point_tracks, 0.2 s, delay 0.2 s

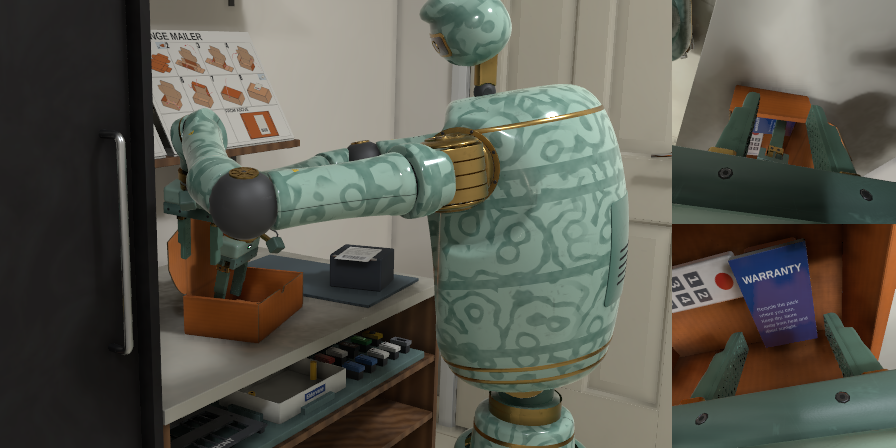R -209 136 1666, -22 94 27, -30 20 -93, 70. L -229 50 1460, -6 91 41, -95 -18 26, 44. Base. Camera 544, 1 -98 -21
0: (238.2, 235.4, 1.634)
1: (236.2, 287.2, 1.708)
2: (216.7, 300.1, 1.624)
10: (198.9, 186.9, 1.410)
11: (182.5, 249.2, 1.468)
12: (216.7, 256.1, 1.451)
base: (0.000, 0.000, 0.000)

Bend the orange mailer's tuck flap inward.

0: (238.1, 213.7, 1.624)
1: (236.0, 266.5, 1.699)
2: (216.3, 278.6, 1.616)
10: (198.0, 160.4, 1.401)
11: (181.7, 224.2, 1.459)
12: (216.0, 230.8, 1.442)
